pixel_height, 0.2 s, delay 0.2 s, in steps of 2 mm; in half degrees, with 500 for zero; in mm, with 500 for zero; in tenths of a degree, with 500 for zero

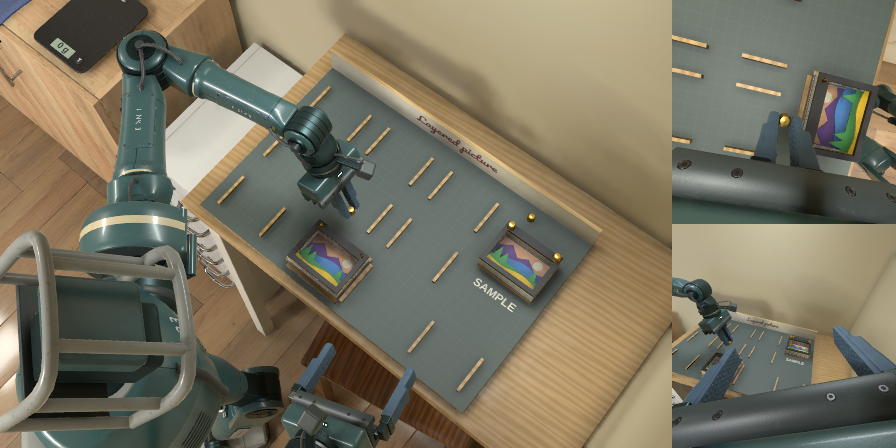R -19 1091 271, 47 26 85, 86 -34 -37, 110. L -52 1381 631, 27 94 -22, -64 0 -77, 14. Base. Camera 2379, -5 92 40, 100 5 0

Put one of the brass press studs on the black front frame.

L313210494499498501495 B500500500
